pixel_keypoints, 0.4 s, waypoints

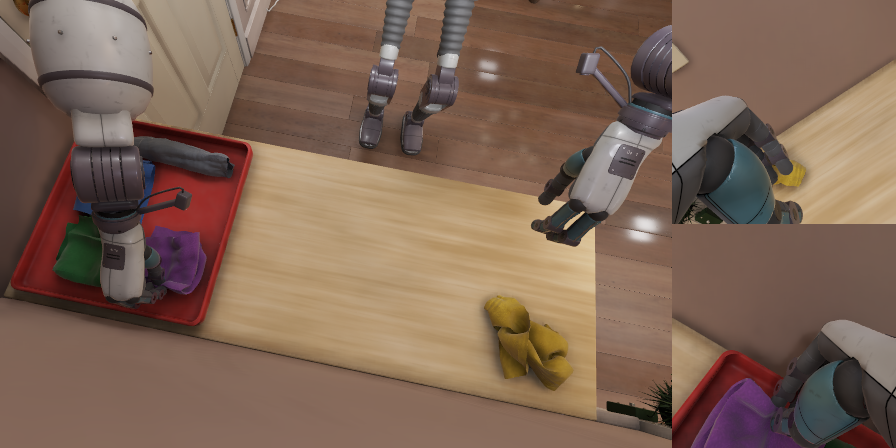R -342 116 702, -5 36 93, -22 91 -36, 0, tips 21 48 153, 32 65 155, 8 63 156. L 351 -22 616, -12 36 93, 28 -88 38, 32, tips 21 -32 153, 30 -84 154, 6 -84 155. Base. Camera 765, 3 -29 -96

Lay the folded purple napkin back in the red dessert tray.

R294566524322593513318608510t504535484i497478489m499485492 L765428500709457501707502498t500499500i500500500
